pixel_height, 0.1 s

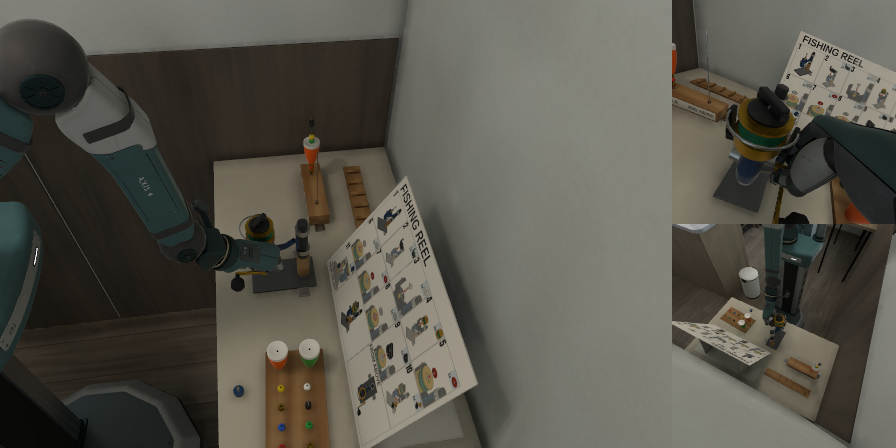R -116 870 602, 0 94 34, 100 1 0, 1, tips 13 34 124, 16 59 126, 5 41 107. Base. Camera 973, 3 77 63, 100 -4 0

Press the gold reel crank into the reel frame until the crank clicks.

R263262101501500500499t511543475i510456470m500499499 B500500499
